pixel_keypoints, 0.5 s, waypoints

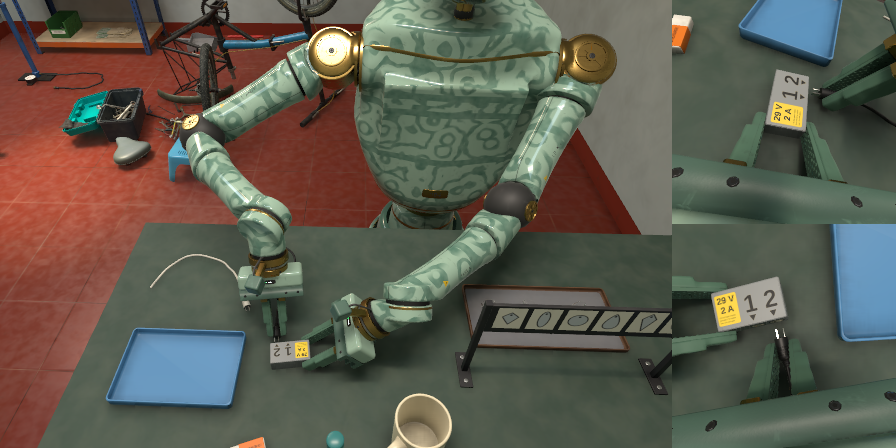R -110 193 850, 5 94 33, -99 8 -6, 13. L -46 228 816, -78 50 39, -9 -70 71, 39. Camera 751, -1 -71 -70

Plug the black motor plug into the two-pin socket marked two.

R435573490448660490433662490 L527647501472670497473706507
